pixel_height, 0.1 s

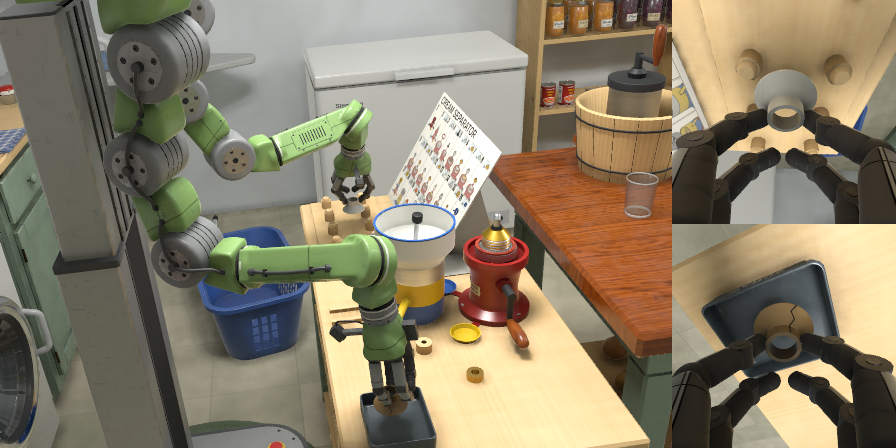R 51 777 887, 17 99 -4, 22 0 98, 25, tips 19 -20 147, 18 20 147, -18 11 144, -18 -11 144. L -12 752 1623, -6 93 37, -99 0 -16, 24, tips 18 21 147, 18 -19 147, -18 -10 144, -18 9 144. Base. Camera 856, -3 46 89, 100 7 0

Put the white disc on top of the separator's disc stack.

R398403053500500500485t500506498i500491497m500500500r500500500 L354191116500518500485t500496498i500507498m500497501r500504502 B500500500
